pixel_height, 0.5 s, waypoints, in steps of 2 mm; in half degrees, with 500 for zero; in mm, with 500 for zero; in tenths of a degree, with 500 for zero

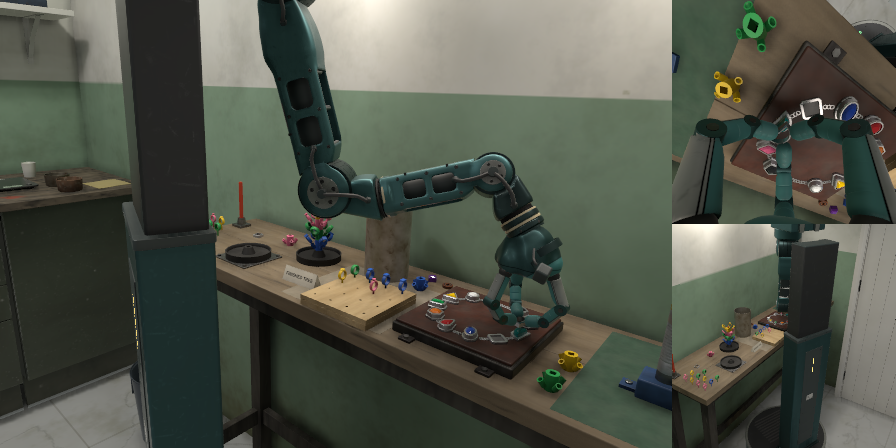R 304 358 716, 0 100 0, -77 0 63, 17, tips 0 -17 136, 14 8 136, -15 9 137. Base. Camera 1254, 1 27 96, 100 -3 0

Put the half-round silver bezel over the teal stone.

R517331440500501500485t500502498i497498498m503498498 B500500500
